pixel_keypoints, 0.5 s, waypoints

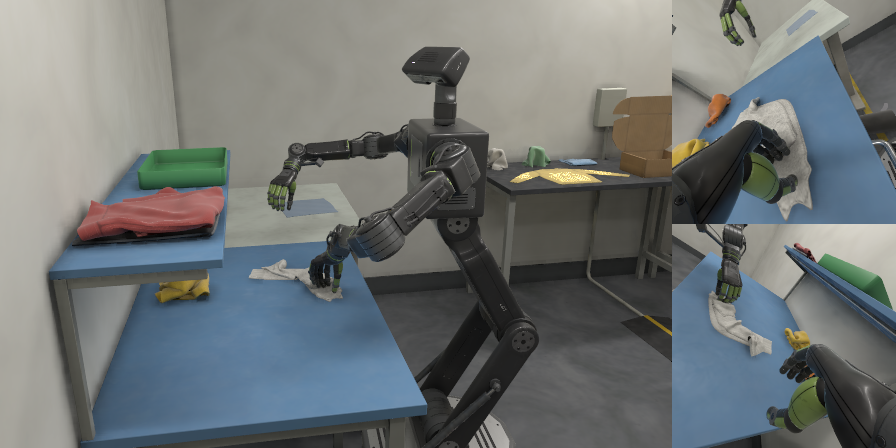R -183 -61 2106, -8 99 9, -34 5 -94, 51, tips 15 14 124, 21 80 125, 4 80 125, -13 81 121, -28 82 110. L -16 185 1763, -1 94 35, 51 31 -80, 29, tips 15 -25 124, 21 -69 126, 4 -69 125, -13 -70 122, -28 -71 109. Base. Camera 1574, -1 -95 -31

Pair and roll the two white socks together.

R451423500452473498445474502t500500500i500500500m500500500r500500500l500500500 L494537501499598499489586503t500500500i500500500m500500500r500500500l500500500 B500500500
